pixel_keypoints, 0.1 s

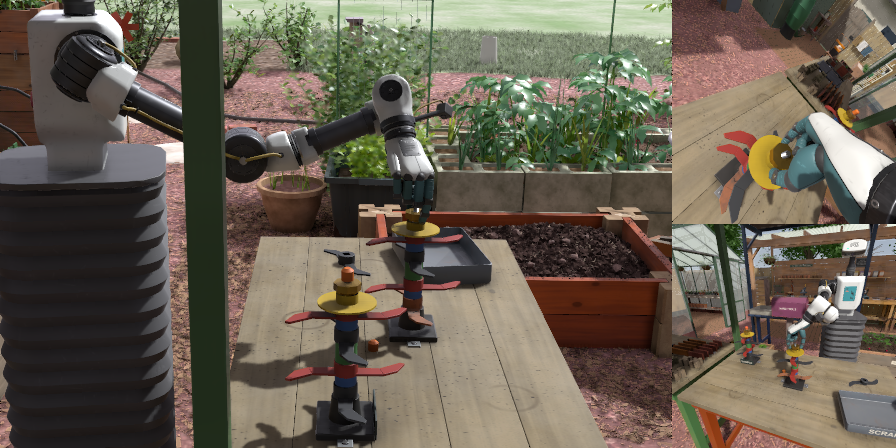R 149 -21 1849, -1 95 31, 30 30 -90, 24, tips 15 20 125, 15 74 126, 7 44 74, -10 40 66, -21 39 59. Base. Camera 788, 1 -95 -31

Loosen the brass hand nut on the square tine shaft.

R581387501577478496581485504t500504499i500495499m500500500r500500500l500500500 B500500500
